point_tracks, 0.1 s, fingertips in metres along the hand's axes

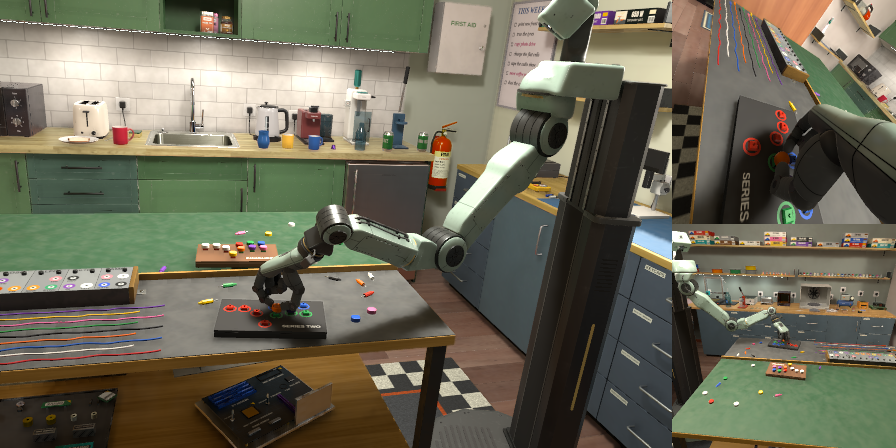R -140 200 1243, -7 94 32, -90 -20 38, 9, tips 22 36 129, 24 74 130, 8 54 76, -14 51 68. Base. Camera 630, 7 -95 -31
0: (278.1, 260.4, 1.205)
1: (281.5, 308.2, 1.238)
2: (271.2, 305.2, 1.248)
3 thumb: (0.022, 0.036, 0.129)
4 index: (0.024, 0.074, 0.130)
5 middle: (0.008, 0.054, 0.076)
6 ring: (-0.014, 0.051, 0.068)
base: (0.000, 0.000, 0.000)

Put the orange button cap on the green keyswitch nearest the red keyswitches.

0: (278.1, 261.6, 1.206)
1: (279.9, 308.9, 1.240)
2: (272.6, 306.8, 1.248)
3 thumb: (0.022, 0.040, 0.127)
4 index: (0.025, 0.070, 0.129)
